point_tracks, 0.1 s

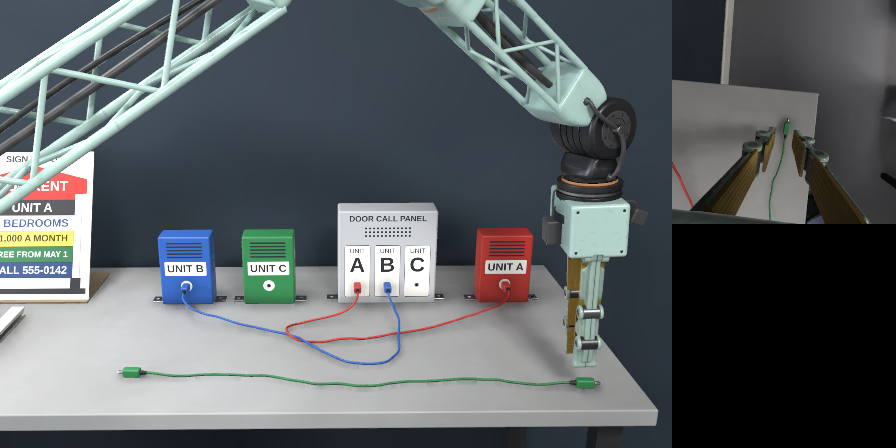R 374 185 1118, 5 95 30, -4 31 -95, 34. Base. Camera 584, 0 -95 -30
0: (583.6, 270.8, 1.082)
1: (574.8, 335.9, 1.144)
2: (584.8, 352.2, 1.093)
base: (0.000, 0.000, 0.000)

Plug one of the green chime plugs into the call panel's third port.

0: (585.1, 273.3, 1.079)
1: (576.1, 338.8, 1.140)
2: (585.7, 355.1, 1.089)
